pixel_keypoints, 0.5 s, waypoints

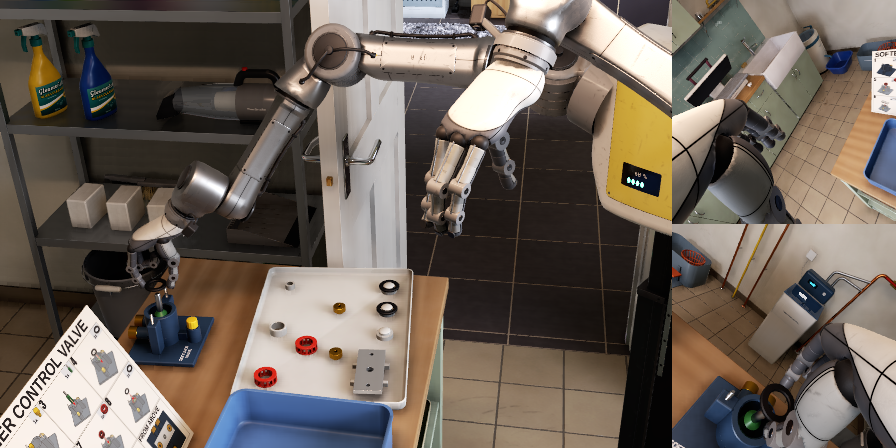R -351 113 1752, 2 87 49, -100 -3 9, 24, tips 14 21 134, 16 77 135, 7 47 71, -11 45 63. L 146 -30 982, 6 87 50, 70 -39 60, 104, tips 9 10 133, 25 -112 135, 7 -113 135, -11 -113 131. Base. Camera 1096, -5 -87 -50

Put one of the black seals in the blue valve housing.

R311508500326588501311587501t498506499i500495499m500500500r500500500 L635303500666427500597490500 B500500500
